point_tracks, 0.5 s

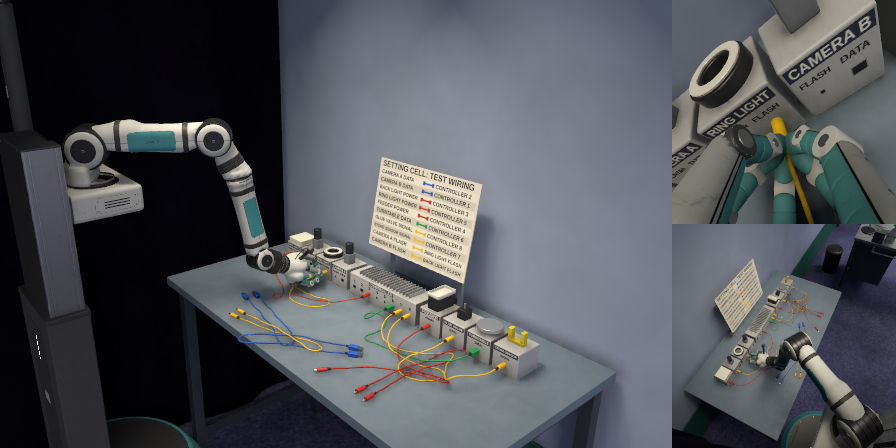R -63 168 2147, 70 23 68, -35 94 4, 4, tips 0 -7 144, 9 -1 145, 7 10 145, -6 9 146, -8 -1 145. Base. Camera 1748, 0 -94 -34
0: (290.3, 265.6, 2.065)
1: (317.7, 268.9, 2.146)
2: (315.3, 275.4, 2.147)
3: (0.000, -0.007, 0.144)
4: (0.009, -0.001, 0.145)
5: (0.007, 0.010, 0.145)
6: (-0.006, 0.009, 0.146)
7: (-0.008, -0.001, 0.145)
base: (0.000, 0.000, 0.000)

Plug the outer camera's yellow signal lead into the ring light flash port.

0: (290.0, 266.3, 2.065)
1: (317.2, 270.1, 2.146)
2: (315.1, 275.6, 2.147)
3: (0.000, -0.002, 0.141)
4: (-0.001, 0.001, 0.139)
5: (0.000, -0.001, 0.138)
6: (0.001, -0.002, 0.139)
7: (0.002, 0.001, 0.139)
